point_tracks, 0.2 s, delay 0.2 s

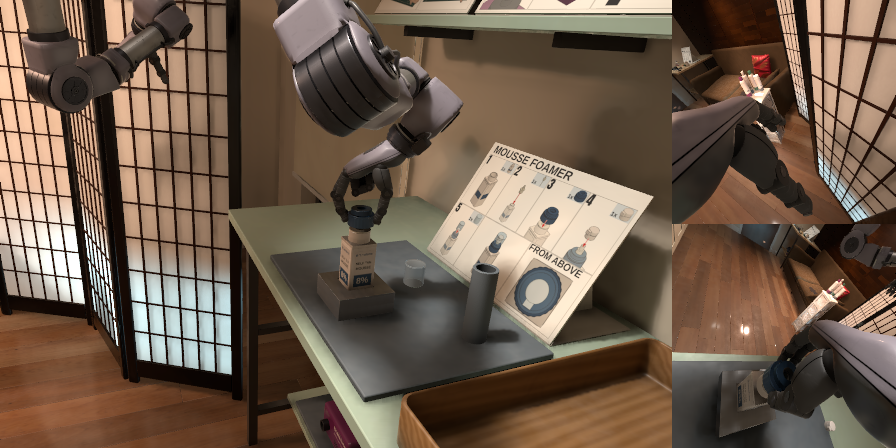R 45 -15 913, -5 93 35, -97 -13 19, 40, tips 15 20 124, 23 74 125, 5 75 125, -12 43 55, -28 40 51. L -496 -382 1345, 7 76 64, 94 17 -30, 96, tips 15 12 123, 26 -105 124, 5 -106 125, -16 -106 122, -40 -102 103. Base. Camera 495, 6 -93 -36
0: (365.8, 147.7, 0.871)
1: (377.3, 216.6, 0.908)
2: (344.2, 212.4, 0.919)
3: (0.015, 0.020, 0.124)
4: (0.023, 0.074, 0.125)
5: (0.005, 0.075, 0.125)
6: (-0.012, 0.043, 0.055)
7: (-0.028, 0.040, 0.051)
10: (130.1, 30.3, 1.268)
11: (163.5, 78.4, 1.328)
12: (126.8, 74.6, 1.363)
13: (0.015, 0.012, 0.123)
14: (0.026, -0.105, 0.124)
15: (0.005, -0.106, 0.125)
16: (-0.016, -0.106, 0.122)
17: (-0.040, -0.102, 0.103)
base: (0.000, 0.000, 0.000)

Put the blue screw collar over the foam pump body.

0: (365.6, 148.9, 0.871)
1: (371.8, 218.2, 0.904)
2: (348.7, 213.0, 0.923)
3: (0.018, 0.054, 0.113)
4: (0.022, 0.057, 0.121)
5: (0.005, 0.057, 0.119)
7: (-0.028, 0.041, 0.051)
10: (130.1, 30.4, 1.268)
11: (163.5, 78.5, 1.327)
12: (126.8, 74.6, 1.363)
